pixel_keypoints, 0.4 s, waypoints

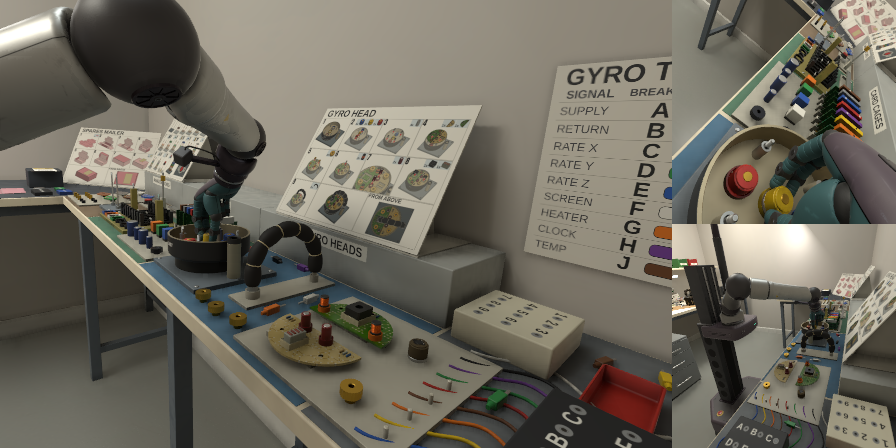R -268 24 789, -7 98 21, -68 -20 70, 17, tips 15 30 124, 24 61 125, 6 62 124, -10 43 56, -22 42 51. Base. Camera 1081, 7 -97 -21

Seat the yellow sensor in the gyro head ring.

R373423496376510503371507490t501519494i498493498m500488495r500500500l501499501 B500500500
